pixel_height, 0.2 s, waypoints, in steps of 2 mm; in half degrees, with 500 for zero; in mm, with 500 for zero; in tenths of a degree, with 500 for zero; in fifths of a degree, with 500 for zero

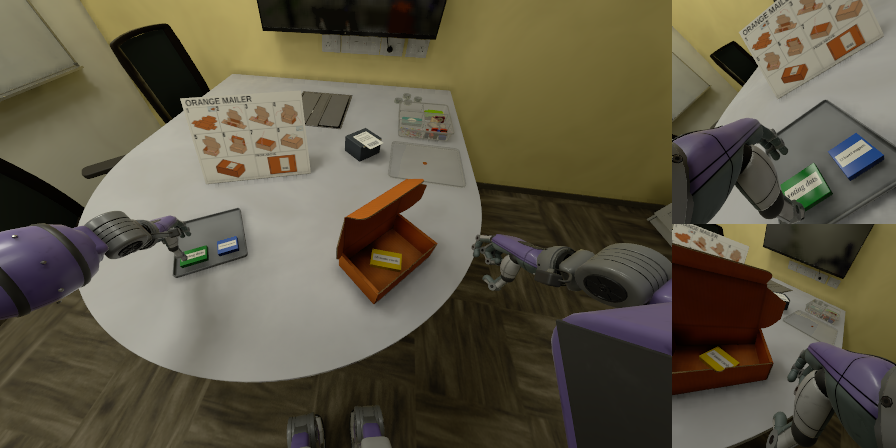R 328 470 238, -24 97 0, 0 0 100, 29, tips 16 17 107, 16 77 107, 6 43 74, -10 40 66. L -432 537 345, 0 100 0, 35 0 -94, 68, tips 15 -6 124, 24 -88 125, 7 -89 126, -10 -40 66. Base. Head -6 52. Camera 1361, 0 79 62, 100 0 0

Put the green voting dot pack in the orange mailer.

R477267445500500500501t500500500i500500500m500500500r500500500 L184245408500500500501t500500500i500500500m500500500r500500500 B500500500 E500496
